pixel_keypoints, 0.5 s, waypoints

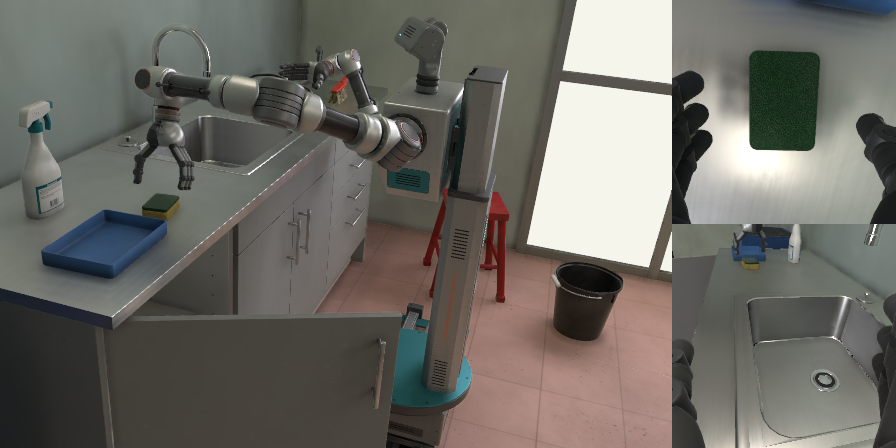R -127 -507 2365, -52 39 -76, -84 -40 37, 126, tips 0 -75 145, 23 74 147, 0 74 147, -23 74 147. L -434 -108 1677, -12 99 8, -98 -13 15, 105, tips 0 62 145, 23 -61 146, 0 -61 146, -23 -61 146. Base. Camera 1629, 7 -91 -42

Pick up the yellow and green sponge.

R481272500 L328362502298429501349438504t500500500i500500500m500500500r500500500 B500500500
